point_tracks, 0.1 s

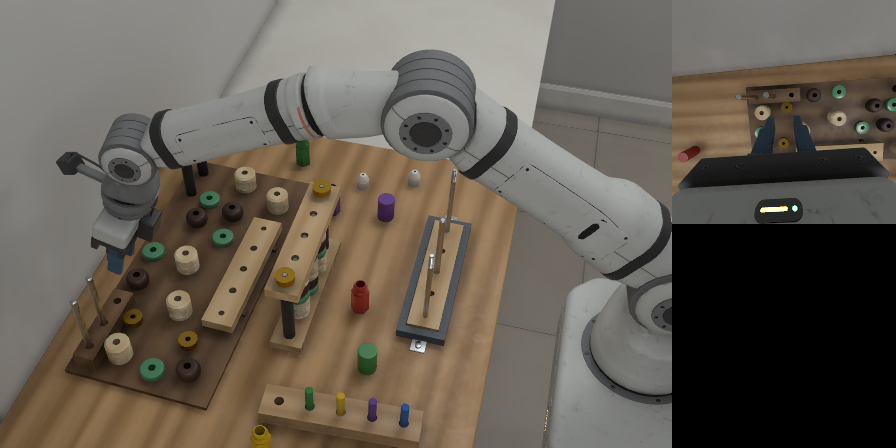R -306 46 1216, -25 62 75, 27 -69 67, 26. Base. Camera 1082, -1 -69 -72
0: (126.4, 201.8, 1.127)
1: (113.1, 267.0, 1.201)
2: (127.3, 243.8, 1.231)
base: (0.000, 0.000, 0.000)

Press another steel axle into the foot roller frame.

0: (97.3, 208.7, 1.122)
1: (84.4, 273.5, 1.195)
2: (99.4, 250.1, 1.226)
